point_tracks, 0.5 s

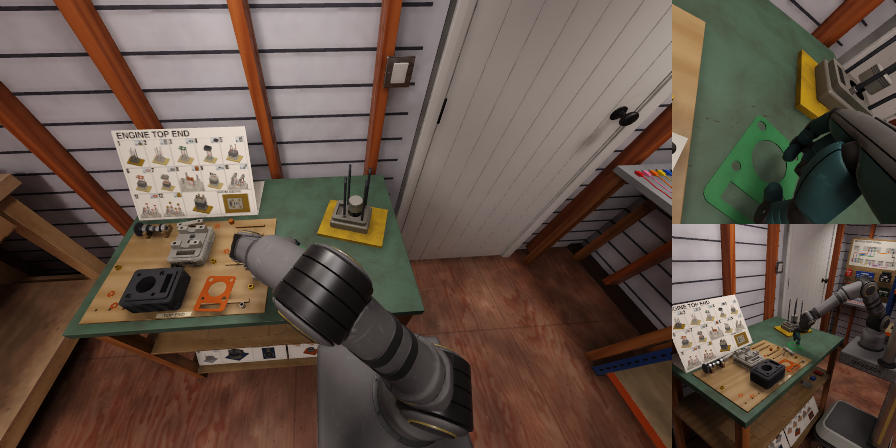R -140 105 726, 0 66 75, 59 -61 53, 14, tips 14 20 91, 14 58 92, 5 36 62. Base. Camera 656, 0 -65 -76
0: (281.8, 232.9, 0.636)
1: (284.3, 262.0, 0.717)
2: (292.2, 254.1, 0.735)
3: (0.014, 0.020, 0.091)
4: (0.014, 0.058, 0.092)
5: (0.005, 0.036, 0.062)
base: (0.000, 0.000, 0.000)

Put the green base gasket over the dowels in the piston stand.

0: (285.1, 230.6, 0.639)
1: (287.3, 261.3, 0.716)
2: (293.6, 252.6, 0.737)
3: (0.014, 0.019, 0.091)
4: (0.014, 0.059, 0.092)
